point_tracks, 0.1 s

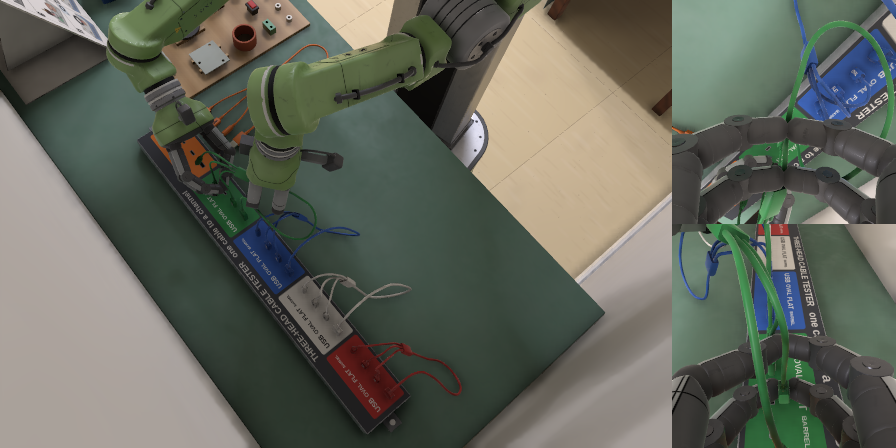R -193 -62 984, 46 85 25, -80 52 -31, 0, tips 18 -4 143, 18 5 143, -18 7 146, -18 -9 146. L -101 -58 921, -17 33 93, -16 92 -36, 0, tips 18 8 131, 18 -5 131, -18 -6 131, -18 7 131. Base. Camera 980, 6 -36 -93
0: (179.0, 119.6, 0.955)
1: (222.5, 182.3, 0.988)
2: (212.0, 188.4, 0.981)
3: (0.018, -0.004, 0.143)
4: (0.018, 0.005, 0.143)
5: (-0.018, 0.007, 0.146)
6: (-0.018, -0.009, 0.146)
10: (275.3, 150.5, 0.810)
11: (268.0, 191.3, 0.918)
12: (270.6, 179.6, 0.925)
13: (0.018, 0.008, 0.131)
14: (0.018, -0.005, 0.131)
15: (-0.018, -0.006, 0.131)
16: (-0.018, 0.007, 0.131)
base: (0.000, 0.000, 0.000)

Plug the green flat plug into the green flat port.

0: (183.3, 120.6, 0.961)
1: (227.9, 182.0, 0.992)
2: (217.6, 188.3, 0.986)
3: (0.018, 0.017, 0.128)
4: (0.018, -0.027, 0.119)
5: (-0.018, -0.032, 0.117)
6: (-0.018, 0.030, 0.118)
10: (280.0, 161.6, 0.810)
11: (271.0, 199.8, 0.918)
12: (275.6, 188.6, 0.925)
13: (0.018, -0.006, 0.120)
14: (0.018, 0.017, 0.115)
15: (-0.018, 0.016, 0.115)
16: (-0.018, -0.014, 0.116)
